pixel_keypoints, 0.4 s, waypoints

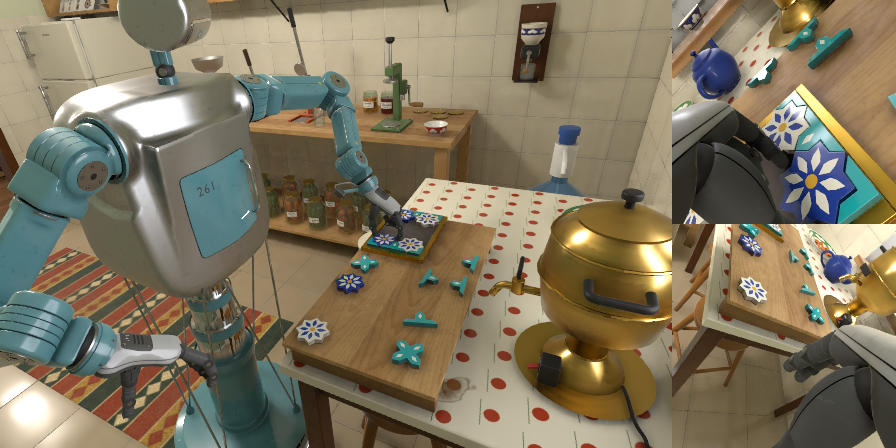R -251 253 612, 8 87 48, 88 -29 39, 96, tips 15 -12 123, 21 106 124, 4 106 125. L 144 28 1151, 8 87 49, -89 -16 44, 38, tips 15 -10 125, 15 -82 125, 6 -43 71. Base. Camera 694, -8 -87 -48

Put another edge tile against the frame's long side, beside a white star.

R310661500t500500500i500500500 L557446476550503475564507480t500488500i500512500m500500504 B500500500
